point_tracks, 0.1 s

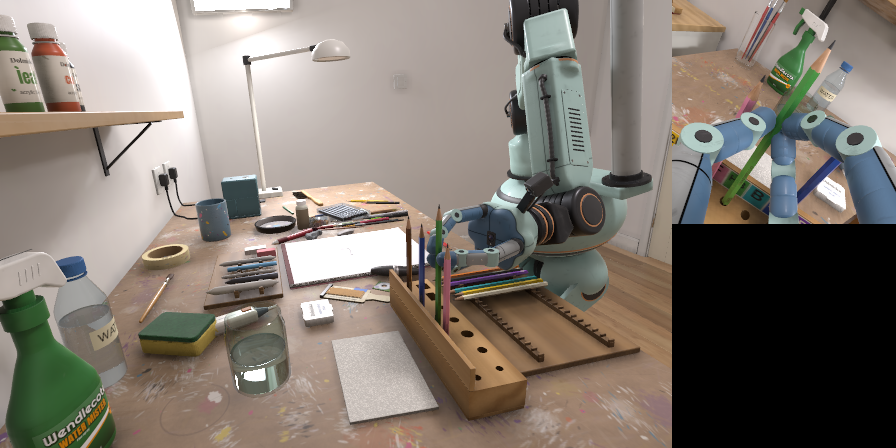R 130 37 470, -89 21 -41, -45 -25 86, 4, tips 0 -15 149, 7 3 146, -6 3 146. Base. Camera 328, -7 -95 -30
0: (505.9, 231.6, 0.519)
1: (445.3, 255.6, 0.460)
2: (432.3, 249.7, 0.480)
3: (0.000, -0.015, 0.149)
4: (0.007, 0.003, 0.146)
5: (-0.006, 0.003, 0.146)
base: (0.000, 0.000, 0.000)

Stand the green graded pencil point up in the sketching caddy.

0: (504.8, 234.0, 0.519)
1: (443.0, 257.9, 0.461)
2: (432.1, 252.8, 0.478)
3: (0.000, -0.004, 0.145)
4: (0.001, -0.004, 0.141)
5: (-0.001, -0.005, 0.141)
